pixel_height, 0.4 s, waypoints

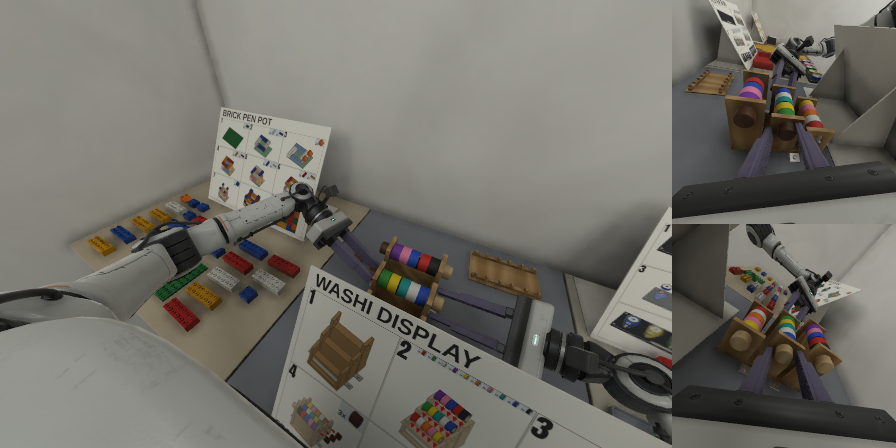R 220 432 258, -72 30 63, 45 -48 75, 43. L 84 427 346, 69 44 -58, -48 -32 -82, 43. Base. Camera 514, 0 63 77, 100 0 0

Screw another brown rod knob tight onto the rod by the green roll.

R439304081553499468477 L370269086461500523477 B500500500
